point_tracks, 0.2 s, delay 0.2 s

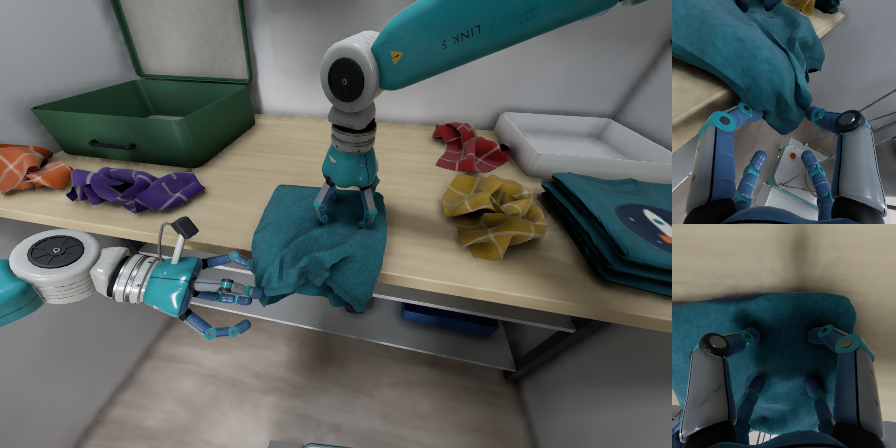R 19 -27 428, -3 67 74, 58 62 -54, 72, tips 0 -43 123, 42 0 123, 0 43 123, -42 0 123. L -133 111 367, 87 29 39, 48 -37 -79, 64, tips 0 39 123, 39 0 123, 0 -39 123, -38 0 123. Base. Head 5 42. Camera 1092, 0 -74 -67
0: (351.2, 146.6, 0.340)
1: (331.1, 193.5, 0.453)
2: (362.2, 223.6, 0.404)
3: (0.000, -0.043, 0.123)
4: (0.042, 0.000, 0.123)
5: (0.000, 0.043, 0.123)
6: (-0.042, 0.000, 0.123)
10: (156.3, 280.9, 0.320)
11: (253.6, 291.9, 0.334)
12: (243.1, 299.2, 0.401)
13: (0.000, 0.039, 0.123)
14: (0.039, 0.000, 0.123)
15: (0.000, -0.039, 0.123)
16: (-0.038, 0.000, 0.123)
base: (0.000, 0.000, 0.000)
head: (0.089, 0.732)

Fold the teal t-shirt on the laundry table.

0: (351.2, 146.8, 0.340)
1: (331.0, 193.5, 0.453)
2: (362.3, 223.8, 0.404)
6: (-0.043, 0.000, 0.123)
10: (166.9, 282.7, 0.318)
11: (264.6, 293.5, 0.331)
12: (252.1, 300.7, 0.398)
16: (-0.039, 0.000, 0.123)
head: (0.088, 0.730)
